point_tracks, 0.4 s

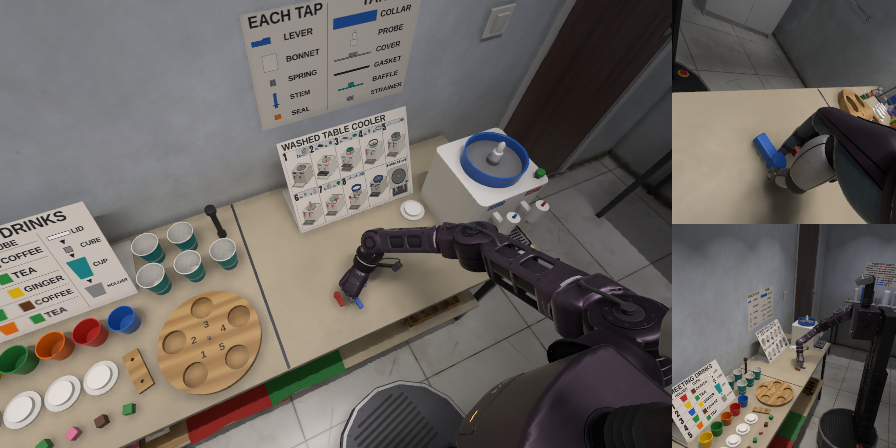R 54 210 1017, -2 53 85, -59 68 -44, 5, tips 12 27 104, 13 51 105, 6 37 53, -8 34 48, -18 34 44. Base. Camera 988, 2 -53 -85
0: (356.8, 279.0, 0.916)
1: (356.1, 292.2, 1.023)
2: (351.3, 298.8, 1.012)
3: (0.012, 0.027, 0.104)
4: (0.013, 0.051, 0.105)
5: (0.006, 0.037, 0.053)
6: (-0.008, 0.034, 0.048)
7: (-0.018, 0.034, 0.044)
base: (0.000, 0.000, 0.000)

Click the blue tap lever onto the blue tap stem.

0: (365.0, 266.3, 0.855)
1: (362.8, 282.4, 0.961)
2: (358.8, 288.0, 0.952)
3: (0.014, 0.041, 0.100)
4: (0.015, 0.037, 0.101)
5: (0.006, 0.038, 0.052)
6: (-0.009, 0.036, 0.047)
7: (-0.018, 0.035, 0.043)
